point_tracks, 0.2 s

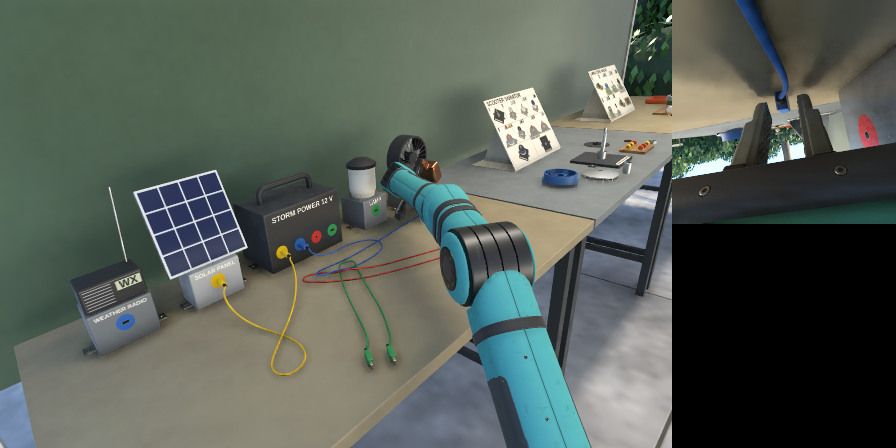R 314 -65 1304, 63 26 74, -71 -21 68, 26. Camera 500, -9 -92 -39
0: (414.8, 190.9, 1.216)
1: (439.1, 204.0, 1.289)
2: (426.7, 201.5, 1.320)

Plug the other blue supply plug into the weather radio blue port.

0: (415.2, 192.2, 1.219)
1: (439.3, 205.2, 1.292)
2: (426.9, 202.7, 1.323)
